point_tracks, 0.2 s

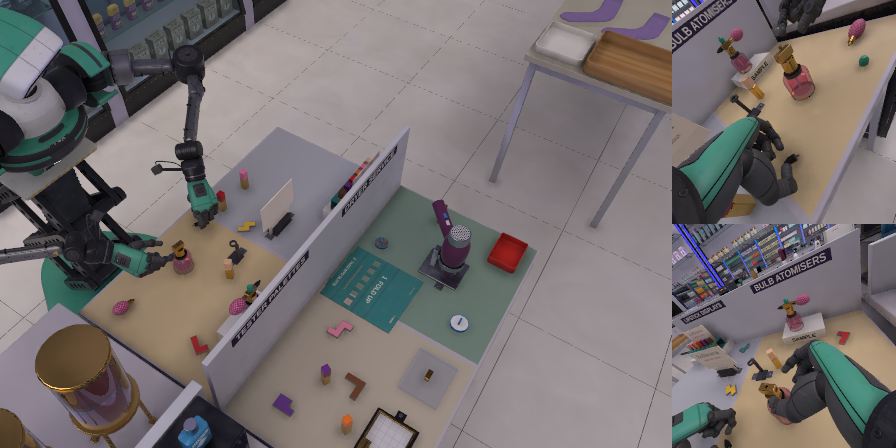R -458 69 1565, 56 -17 81, 73 55 -40, 25, tips 15 19 124, 15 74 125, 7 44 74, -10 40 66, -22 39 59. L -414 -5 1767, -12 67 73, -45 -70 56, 11, tips 17 -28 106, 17 -65 108, 6 -43 74, -10 -40 66, -21 -39 60. Base. Camera 1397, 3 -63 -78
0: (125.8, 258.6, 1.468)
1: (158.8, 244.1, 1.574)
2: (169.2, 253.7, 1.556)
3: (0.015, 0.019, 0.124)
4: (0.015, 0.074, 0.125)
5: (0.007, 0.044, 0.074)
6: (-0.010, 0.040, 0.066)
7: (-0.022, 0.039, 0.059)
10: (196.0, 193.2, 1.679)
11: (196.4, 217.7, 1.776)
12: (199.7, 224.8, 1.759)
13: (0.017, -0.028, 0.106)
14: (0.017, -0.065, 0.108)
15: (0.006, -0.043, 0.074)
16: (-0.010, -0.040, 0.066)
17: (-0.021, -0.039, 0.060)
base: (0.000, 0.000, 0.000)

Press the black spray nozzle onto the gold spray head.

0: (125.8, 258.6, 1.468)
1: (158.8, 244.2, 1.574)
2: (169.2, 253.7, 1.556)
7: (-0.021, 0.039, 0.059)
10: (195.6, 194.7, 1.683)
11: (196.1, 219.1, 1.780)
12: (199.4, 226.2, 1.762)
13: (0.017, -0.029, 0.106)
15: (0.006, -0.044, 0.074)
